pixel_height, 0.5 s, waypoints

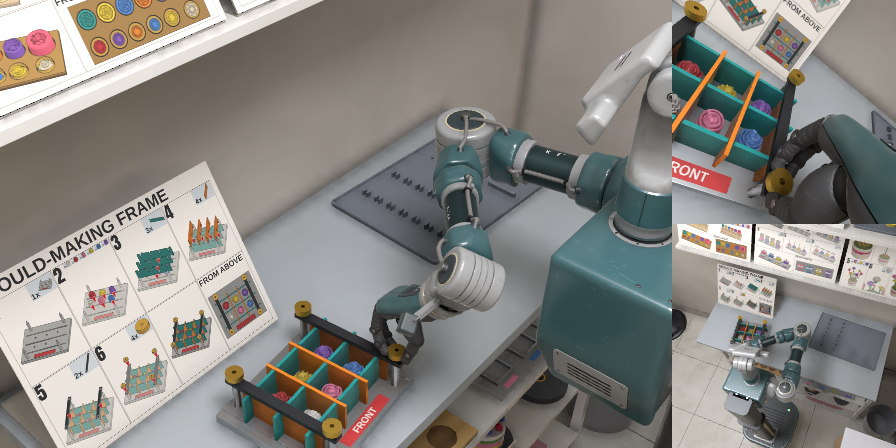R 88 941 907, 0 100 -2, -71 1 71, 19, tips 15 31 124, 24 64 125, 6 65 125, -10 43 56, -22 41 51. Base. Camera 1034, 0 61 79, 100 1 0

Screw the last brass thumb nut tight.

R396350095502592500485t501511497i500494499m499494498r500500500l500500500 B500500500
